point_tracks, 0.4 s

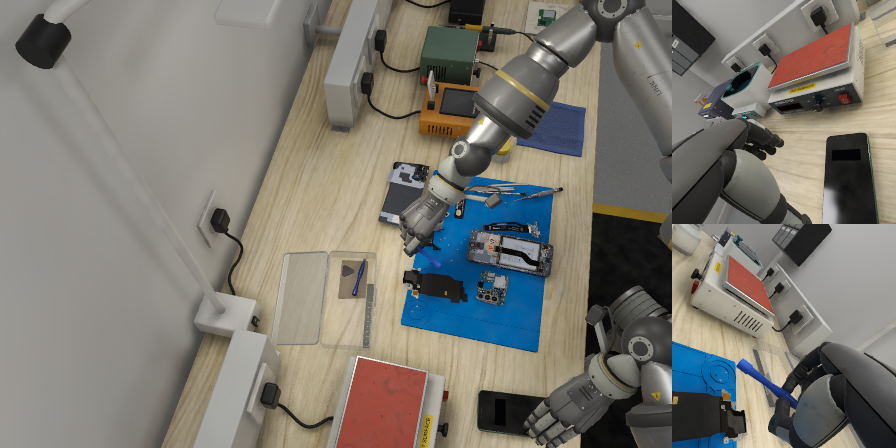R 151 49 1106, -12 65 75, -71 46 -52, 0, tips 14 33 90, 15 51 91, 5 38 54, -8 34 49, -18 34 45. L 336 284 905, 9 51 85, 86 -47 20, 81, tips 13 10 103, 18 -89 104, 3 -89 105, -11 -90 102, -24 -88 86. Camera 1071, -9 -51 -85
0: (431.7, 205.5, 1.016)
1: (419.4, 246.4, 1.111)
2: (412.5, 251.6, 1.101)
3: (0.014, 0.033, 0.090)
4: (0.015, 0.051, 0.091)
5: (0.005, 0.038, 0.054)
6: (-0.008, 0.034, 0.049)
7: (-0.018, 0.034, 0.045)
10: (575.3, 386.9, 0.803)
11: (580.7, 391.2, 0.915)
12: (528.9, 426.4, 0.895)
13: (0.013, 0.010, 0.103)
14: (0.018, -0.089, 0.104)
15: (0.003, -0.089, 0.105)
16: (-0.011, -0.090, 0.102)
17: (-0.024, -0.088, 0.086)

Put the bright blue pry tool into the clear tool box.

0: (393.8, 233.3, 0.999)
1: (384.9, 270.9, 1.096)
2: (375.9, 274.8, 1.088)
3: (0.015, 0.035, 0.088)
4: (0.016, 0.048, 0.090)
10: (575.2, 386.9, 0.803)
11: (580.6, 391.1, 0.915)
12: (528.8, 426.4, 0.896)
